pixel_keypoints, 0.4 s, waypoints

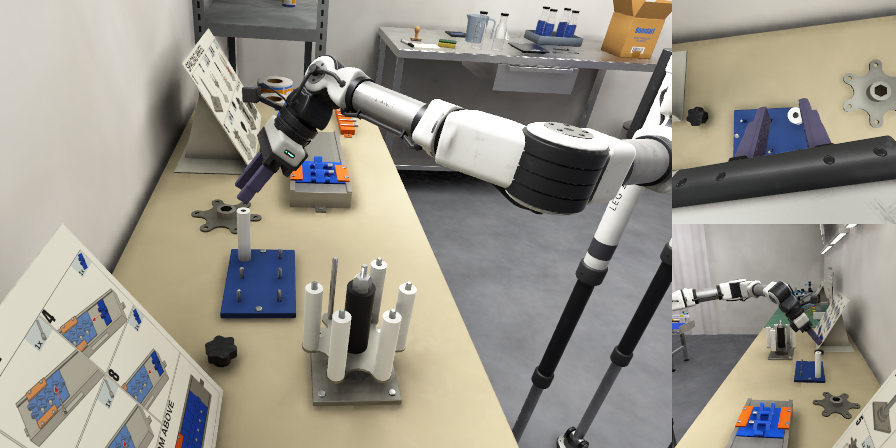R -152 -59 814, -65 72 27, -24 -52 82, 35. Camera 546, 7 -85 -52

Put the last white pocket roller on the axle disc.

R450383524408474527406450526
